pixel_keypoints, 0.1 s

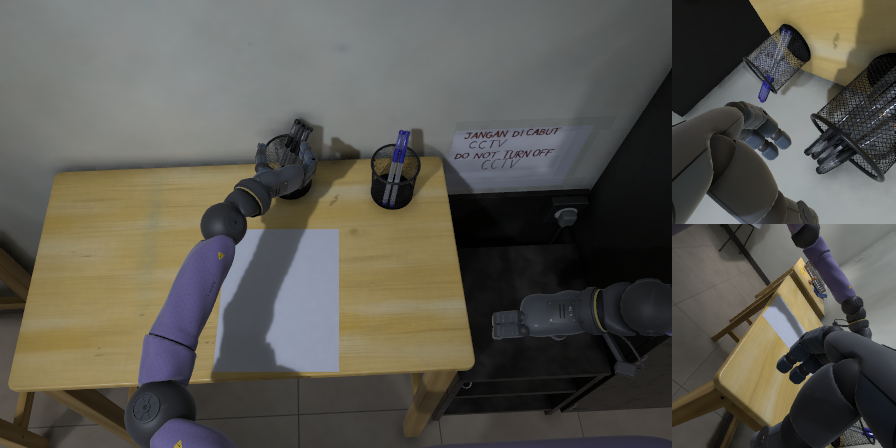R 290 165 935, -13 28 95, -99 -9 -11, 60, tips 17 2 105, 26 78 107, 7 78 107. L -92 -129 1060, -7 -82 57, -99 -3 -17, 59, tips 17 -2 106, 26 -77 106, 7 -77 106. Camera 1012, -1 -50 -87

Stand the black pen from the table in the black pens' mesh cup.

R720641500t500501500i500500500m500500500 L448483459423403470471407470t500500500i500499500m500499500
